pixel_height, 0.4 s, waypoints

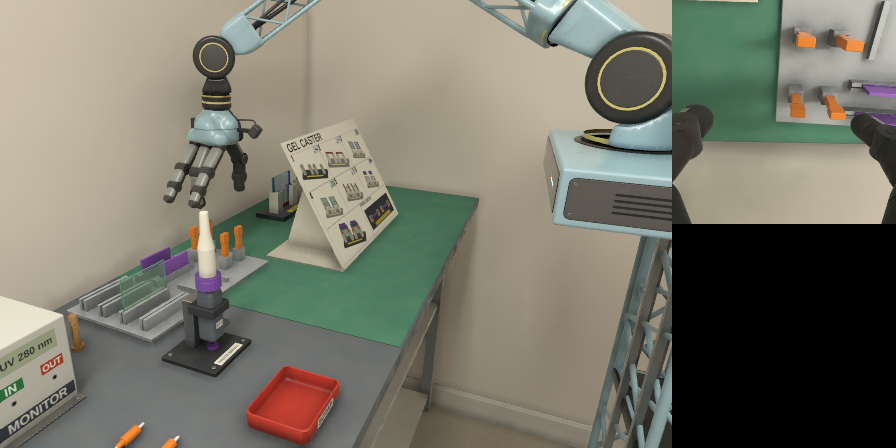R -245 313 1052, -1 100 0, -41 0 -91, 115, tips 0 -71 176, 30 124 157, 0 67 178, -30 124 157. Base. Camera 468, 1 34 94, 100 -3 0

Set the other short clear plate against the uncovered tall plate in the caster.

R180212150500501499501t500500500i500500500m500500500r500500499 B500500500
